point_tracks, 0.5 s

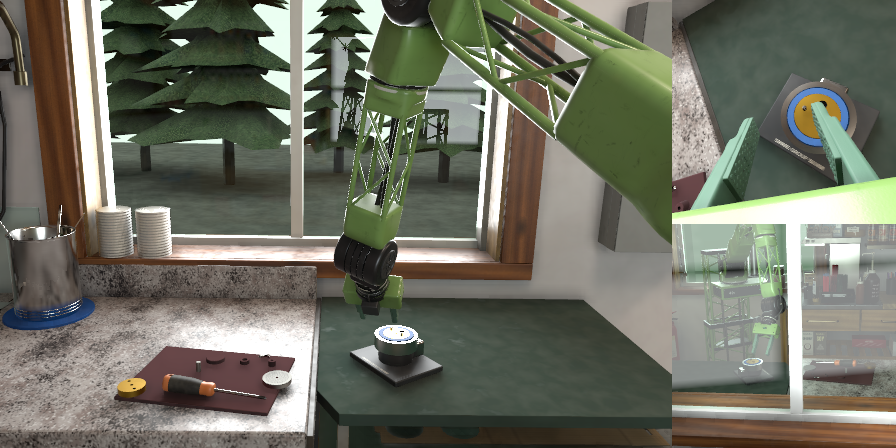R 92 195 1193, 16 58 80, 97 8 -25, 56. Base. Camera 581, 1 -97 -24
0: (372.3, 287.4, 1.097)
1: (360.8, 312.8, 1.203)
2: (396.4, 317.1, 1.184)
base: (0.000, 0.000, 0.000)

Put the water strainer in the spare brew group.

0: (313.3, 290.5, 1.081)
1: (302.9, 316.5, 1.184)
2: (337.5, 319.0, 1.173)
